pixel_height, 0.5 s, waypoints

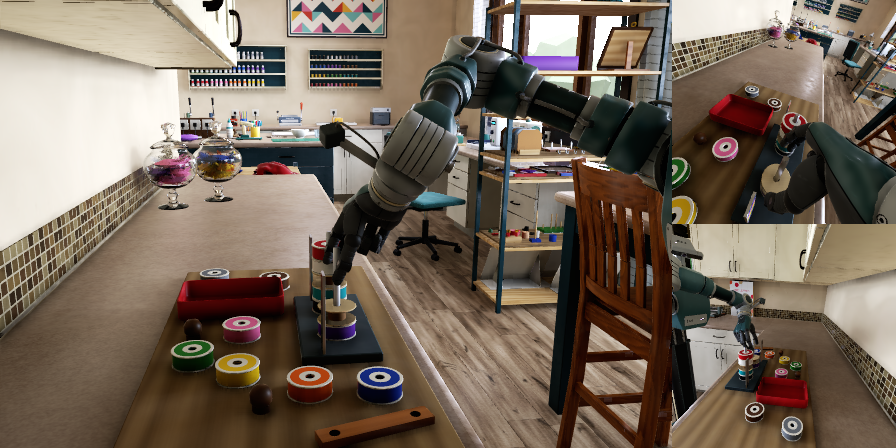R 1 237 786, -39 92 -4, -8 1 100, 69, tips 15 5 124, 24 88 126, 7 89 126, -10 41 66, -22 39 59. Base. Camera 366, 0 22 98, 100 0 0

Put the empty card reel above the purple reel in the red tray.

R337306066501500499501t500499500i500500500m500500500r500500500l500500500 B500501500
